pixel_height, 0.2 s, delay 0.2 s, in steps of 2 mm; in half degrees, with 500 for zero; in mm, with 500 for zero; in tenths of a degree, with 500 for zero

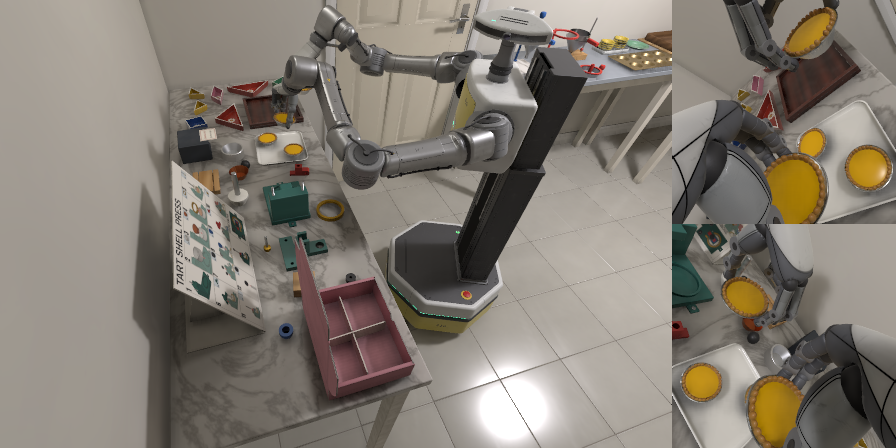R -104 639 1301, -10 99 14, -80 0 -60, 69, tips 12 9 134, 25 94 135, 7 95 135, -11 45 66. L -157 675 1137, -17 98 -8, 46 1 -89, 67, tips 11 -5 134, 26 -89 135, 7 -88 135, -11 -45 66. Base. Camera 1680, 2 73 69, 100 -3 0

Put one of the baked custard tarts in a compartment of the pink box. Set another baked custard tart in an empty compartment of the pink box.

R303082526500503500485t498504500i500499500m500497500r500500500 L291109523499528499482t499495500i499505500m500502500r500500500 B500500500
